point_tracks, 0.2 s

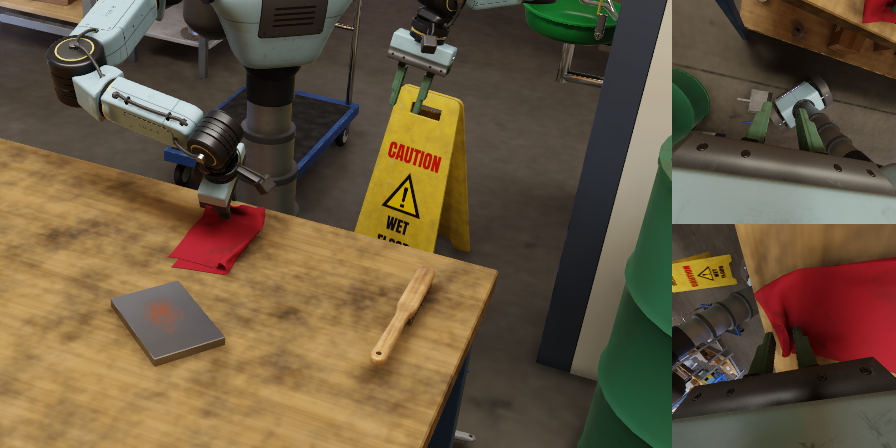R -189 -36 1703, -1 47 88, -25 86 -45, 26. L 127 -222 1781, -27 87 40, -92 -36 17, 35. Camera 885, 8 -85 -51
0: (219.8, 167.1, 1.597)
1: (230.3, 191.5, 1.713)
2: (222.5, 213.8, 1.692)
10: (425.2, 39.0, 1.733)
11: (391.0, 96.4, 1.786)
12: (418.9, 106.6, 1.777)

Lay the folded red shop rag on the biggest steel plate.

0: (221.4, 153.9, 1.604)
1: (229.7, 187.3, 1.718)
2: (218.0, 214.0, 1.679)
10: (425.2, 38.9, 1.733)
11: (391.0, 96.3, 1.786)
12: (418.8, 106.5, 1.777)
